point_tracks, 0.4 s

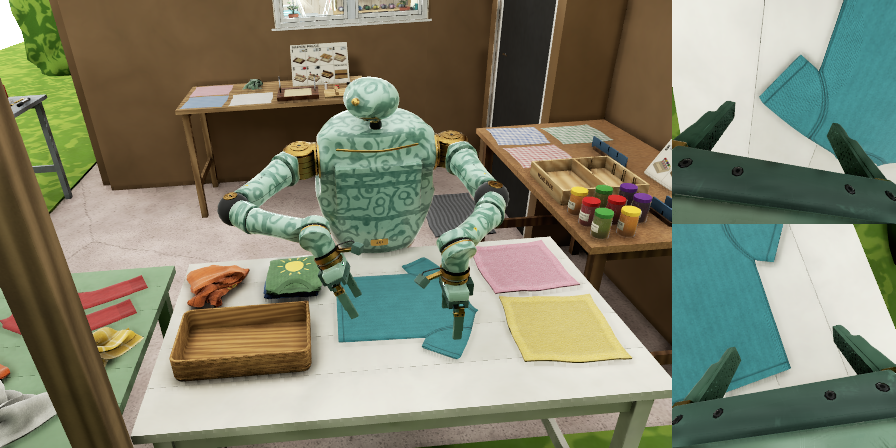R 48 201 1317, 48 85 22, -11 30 -95, 110. L 288 235 1281, 5 88 48, -3 -48 88, 110. Base. Camera 1736, -5 -88 -48
0: (331.1, 262.4, 1.291)
1: (355.6, 290.4, 1.379)
2: (351.9, 313.2, 1.256)
10: (453.1, 277.6, 1.224)
11: (444.7, 301.5, 1.338)
12: (456.6, 334.8, 1.224)
base: (0.000, 0.000, 0.000)

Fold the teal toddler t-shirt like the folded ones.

0: (336.9, 260.5, 1.287)
1: (347.4, 286.4, 1.395)
2: (347.6, 314.5, 1.278)
